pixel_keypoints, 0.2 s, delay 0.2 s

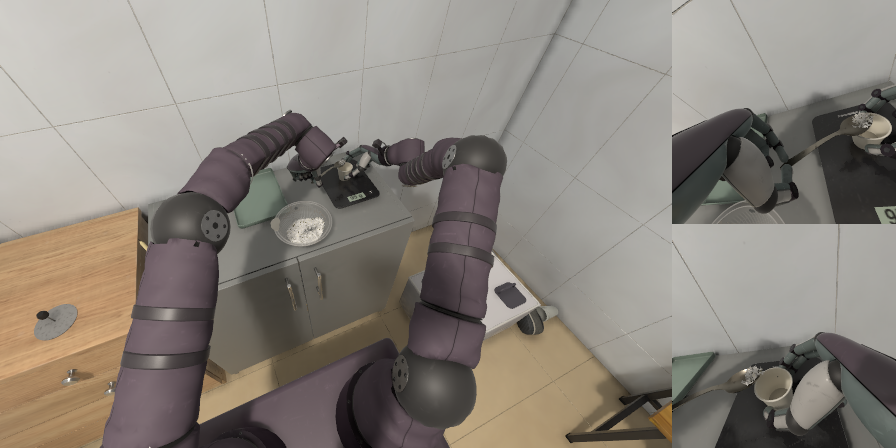R 34 -189 988, -73 52 44, -16 -76 62, 41, tips 15 11 140, 24 67 141, 6 66 140, -9 33 67, -22 32 60. L -71 -134 897, 16 52 84, 66 58 -48, 0, tips 17 -31 121, 17 -50 123, 7 -36 69, -9 -35 60, -22 -34 54. Camera 692, 0 -63 -77

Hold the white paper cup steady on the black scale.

R535388500510427503507412497t500503500i500499500m500499500r500500500l500500500 L472392516483435513477428517t501497499i500503498m500500500r500500500l500500500
